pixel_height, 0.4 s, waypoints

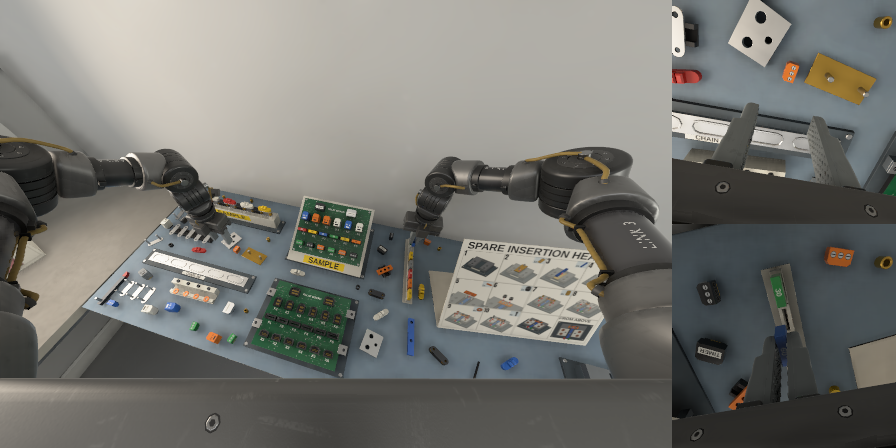R 275 656 441, 0 100 1, 97 0 -22, 8. L -384 622 425, 0 100 0, 95 0 -30, 45. Base. Head 0 52. Camera 738, 0 79 62, 100 0 0

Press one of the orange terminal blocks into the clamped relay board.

R398230176500458500493 L222236117500513500500 B500500500
